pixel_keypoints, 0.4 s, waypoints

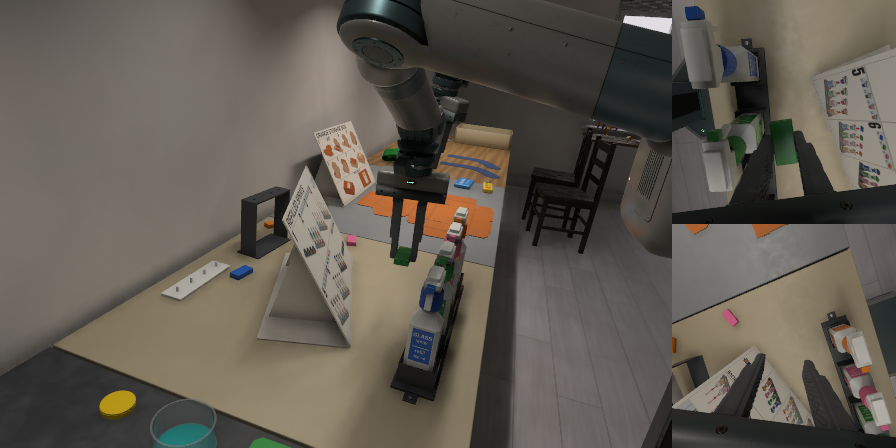R 221 -162 1140, -18 87 46, 62 47 -63, 51. L 135 57 902, -6 93 37, -96 -16 25, 28. Base. Camera 563, 9 -93 -36

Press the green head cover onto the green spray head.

R600333500 L607409455598498460618500457 B500500500
